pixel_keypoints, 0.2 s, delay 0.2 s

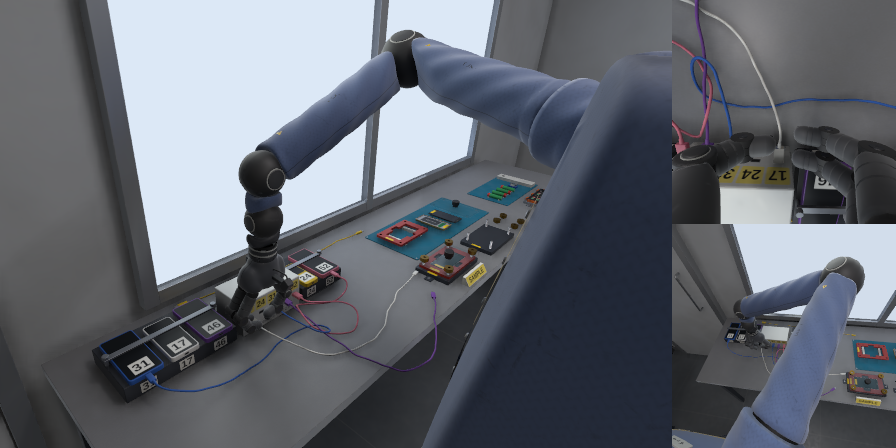R -172 220 981, -11 88 47, -68 29 -68, 19, tips 0 -21 159, 15 20 160, -15 20 160. Base. Camera 707, 4 -90 -44

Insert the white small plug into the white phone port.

R426574497433633499418646494t500499499i500500500m500500500 B500500500
